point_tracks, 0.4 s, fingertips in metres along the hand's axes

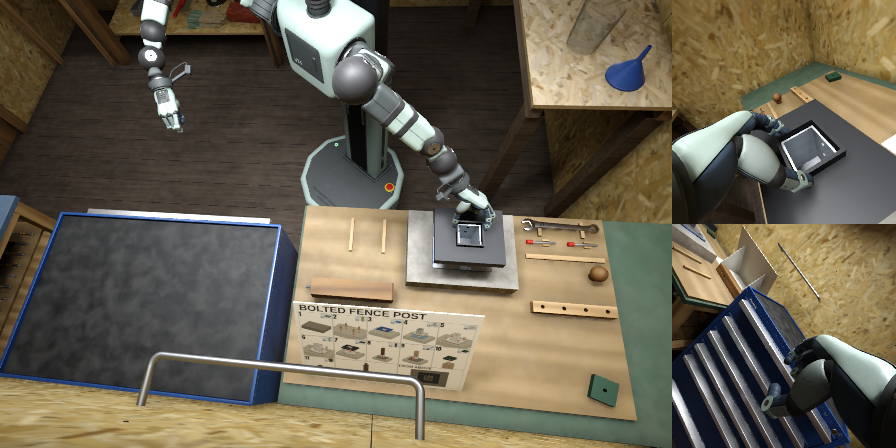R -460 -288 1154, 17 66 73, 21 70 -68, 20, tips 14 17 90, 14 62 92, 5 36 62, -8 34 56. L 350 2 999, 3 79 61, -99 -6 12, 62, tips 12 -2 105, 19 -77 106, 6 -77 105, -8 -36 46. Base. Camera 1136, -9 -38 -92
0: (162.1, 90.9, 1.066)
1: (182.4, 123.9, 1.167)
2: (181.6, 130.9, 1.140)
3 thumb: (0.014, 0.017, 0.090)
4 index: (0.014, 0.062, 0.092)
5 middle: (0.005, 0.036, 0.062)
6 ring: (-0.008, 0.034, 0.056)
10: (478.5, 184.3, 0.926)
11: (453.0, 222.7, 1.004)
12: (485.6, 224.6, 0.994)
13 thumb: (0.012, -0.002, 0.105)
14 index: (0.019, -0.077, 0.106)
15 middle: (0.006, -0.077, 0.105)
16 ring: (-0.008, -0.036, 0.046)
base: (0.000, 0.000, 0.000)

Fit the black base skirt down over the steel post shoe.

0: (162.0, 90.9, 1.066)
1: (182.4, 123.9, 1.167)
2: (181.6, 130.8, 1.140)
3 thumb: (0.014, 0.016, 0.090)
4 index: (0.014, 0.062, 0.091)
5 middle: (0.005, 0.037, 0.062)
6 ring: (-0.008, 0.034, 0.055)
10: (475.5, 189.8, 0.952)
11: (453.7, 227.0, 1.029)
12: (479.8, 228.6, 1.021)
13 thumb: (0.015, -0.031, 0.102)
14 index: (0.018, -0.060, 0.105)
15 middle: (0.005, -0.063, 0.103)
